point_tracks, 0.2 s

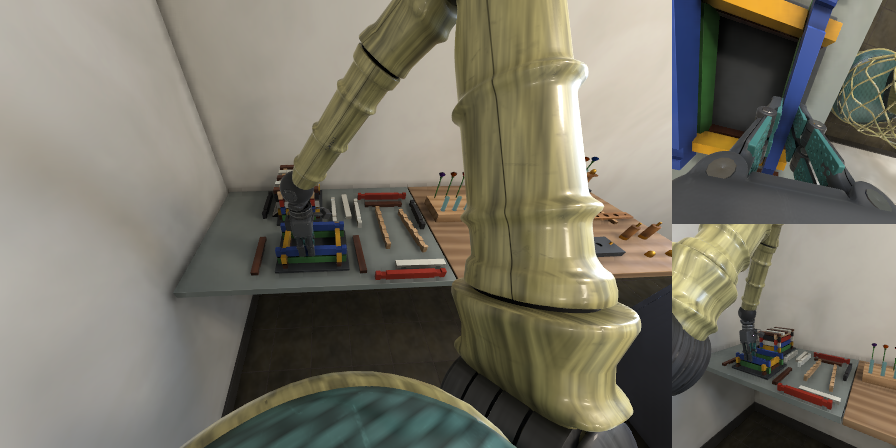R -94 80 728, 2 75 66, 4 66 -75, 16. Base. Head -26 41. Camera 622, 0 -75 -66
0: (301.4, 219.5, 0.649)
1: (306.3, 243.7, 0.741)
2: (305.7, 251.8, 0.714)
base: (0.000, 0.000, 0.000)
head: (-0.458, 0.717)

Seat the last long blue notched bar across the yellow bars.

0: (301.2, 219.5, 0.649)
1: (306.4, 242.3, 0.746)
2: (305.6, 253.2, 0.710)
